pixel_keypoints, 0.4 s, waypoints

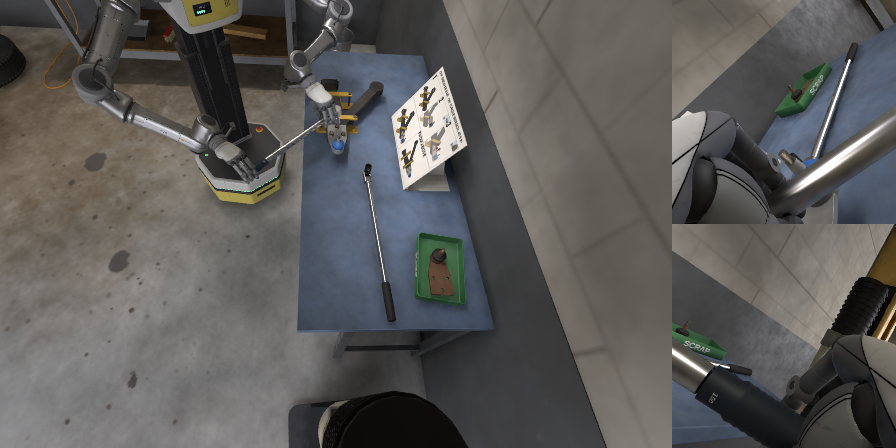R -294 -168 1128, 45 73 52, 53 25 -81, 1, tips 16 34 133, 26 55 135, 6 48 133, -11 55 130. L -37 -392 1240, 23 62 75, -65 -48 59, 0, tips 17 -41 132, 24 -54 134, 6 -49 131, -11 -47 127. Base. Camera 1025, 7 -50 -87

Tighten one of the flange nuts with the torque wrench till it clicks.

R397385500417427497418427505t499531487i495481491m499491494r500499499 L480306494486348493489350493t493475489i496518491m500502499r500501500 B500500500
